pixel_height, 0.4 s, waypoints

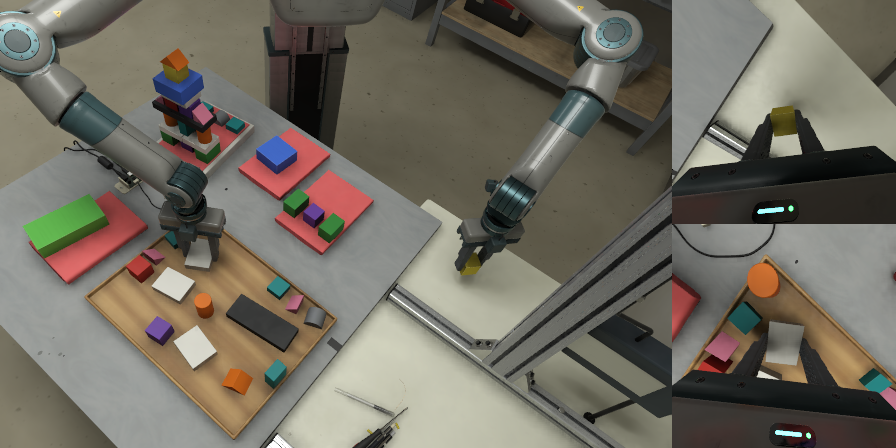R -215 993 572, 0 100 0, 99 0 -11, 57. L 427 948 558, 1 100 0, 99 0 16, 38. Base. Camera 1015, 9 82 56, 99 -11 0

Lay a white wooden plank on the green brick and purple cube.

R200250030500500500490 L468262067500500500462 B500500500
